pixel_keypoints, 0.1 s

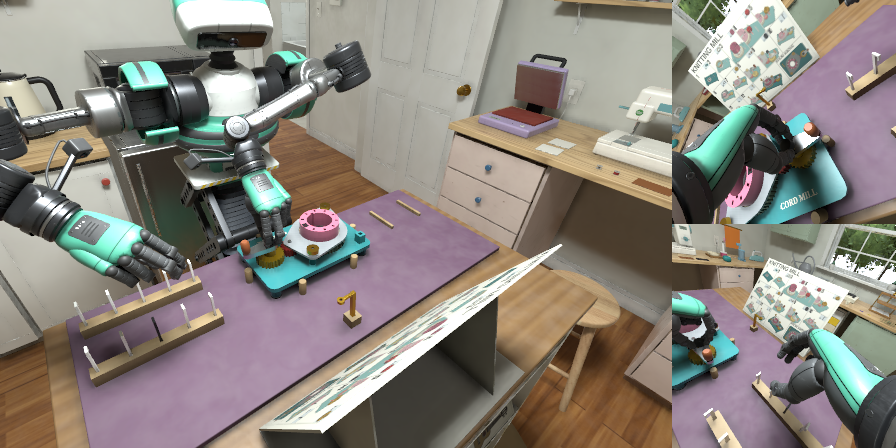R -270 66 550, 32 57 75, 88 10 -46, 37, tips 15 21 124, 24 73 126, 6 72 125, -10 40 66, -21 39 59. L -143 29 733, 3 84 54, -61 -42 68, 12, tips 15 -33 124, 24 -59 125, 6 -61 124, -10 -43 56, -22 -42 51. Base. Camera 558, 4 -82 -57

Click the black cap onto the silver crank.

R266495498318558497340565501t500500500i500501500m500500500r500500499l500500500 L424448505430520500434526511t504475490i498512495m499514493r500500500l501501501 B500500500
